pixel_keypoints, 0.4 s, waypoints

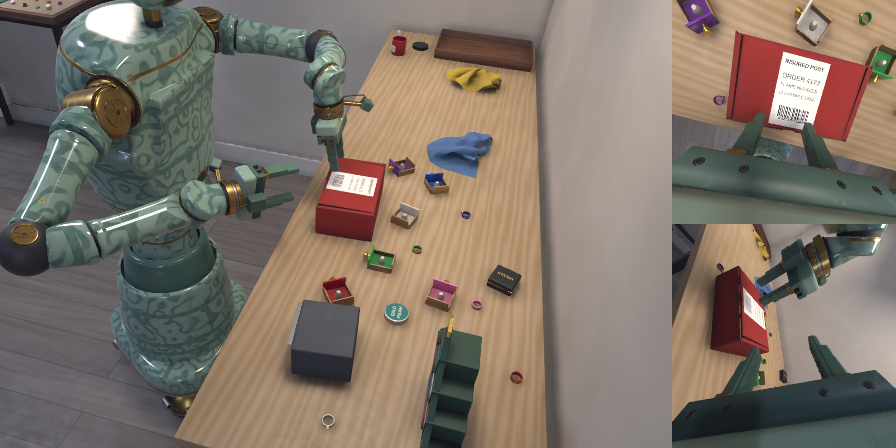R -98 -86 1150, 82 -24 51, 20 -73 -65, 66. L 3 -155 1309, 13 78 61, -20 62 -76, 52. Base. Camera 854, 4 -77 -64

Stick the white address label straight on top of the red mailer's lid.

R401456501450461501456414501 L495286518498368513505343520 B500500500
